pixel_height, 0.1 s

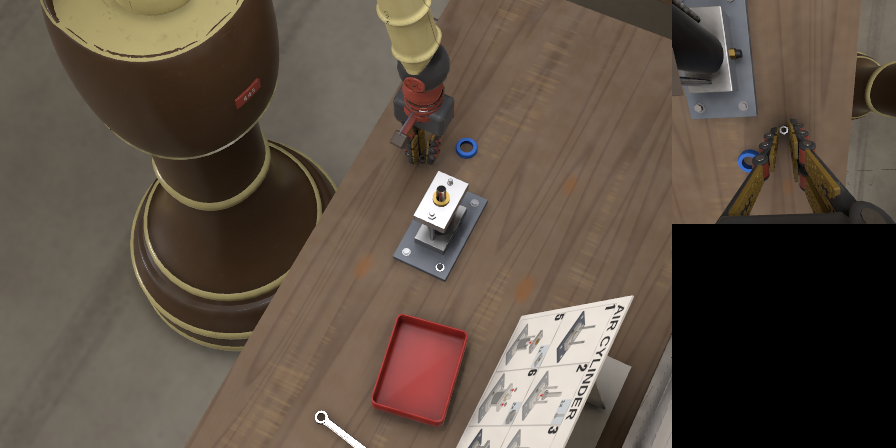R 22 1746 972, 0 100 0, -88 0 48, 15. Camera 1767, -7 90 43, 100 8 0

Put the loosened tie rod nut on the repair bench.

R423151020500500500507
